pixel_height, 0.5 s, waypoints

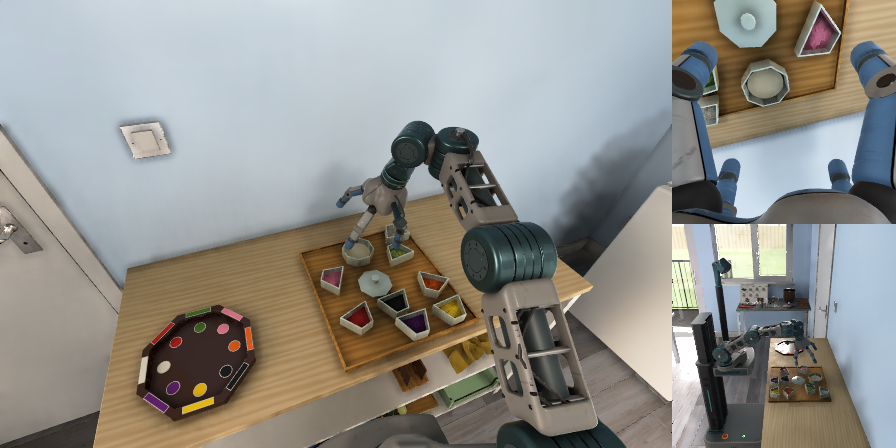R 84 512 603, -25 94 22, -79 -33 52, 160, tips 0 -89 158, 89 0 158, 0 89 158, -89 0 158. Base. Camera 723, 0 65 76, 100 0 0

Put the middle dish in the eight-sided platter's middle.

R362223184479569540501t500500500i500500500m500500500r500500500 B500500500
